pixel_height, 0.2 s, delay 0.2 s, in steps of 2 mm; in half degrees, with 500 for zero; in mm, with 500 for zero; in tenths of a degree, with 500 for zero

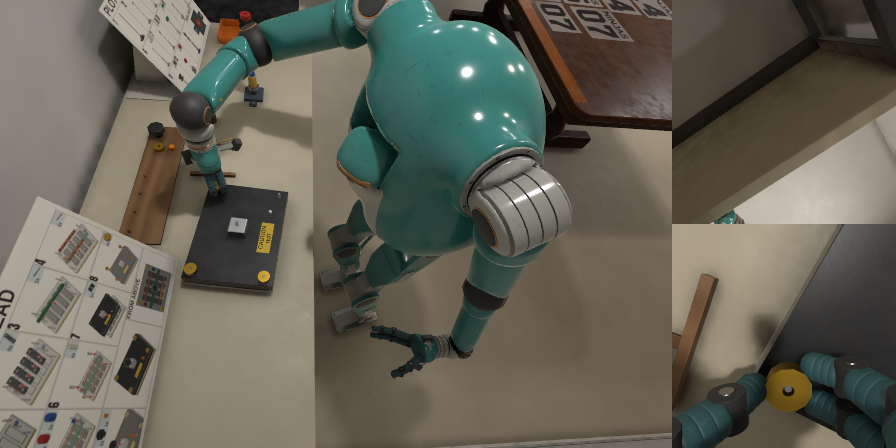R -220 719 505, 1 100 0, 48 0 -88, 18, tips 0 -18 146, 12 17 147, -12 18 147. L 244 934 149, -98 -14 -11, 17 -58 -79, 126, tips 0 75 145, 12 -74 147, -12 -74 147. Base. Camera 1544, 10 86 49, 99 -12 0

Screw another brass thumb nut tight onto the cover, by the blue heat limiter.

R215183412501534500485t500505498i500497499m500496499 L385350305 B500500500
